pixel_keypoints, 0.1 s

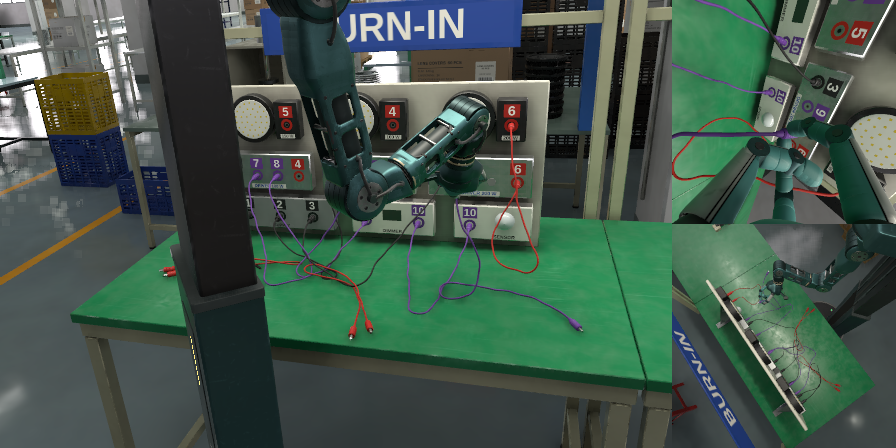R 276 -80 1322, 23 23 94, 32 -93 15, 20, tips 0 30 106, 11 7 149, -10 6 148. Base. Camera 676, -7 -92 -39

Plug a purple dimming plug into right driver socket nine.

R624409539626452532628432534t500500500i479488485m520488485 B500500500
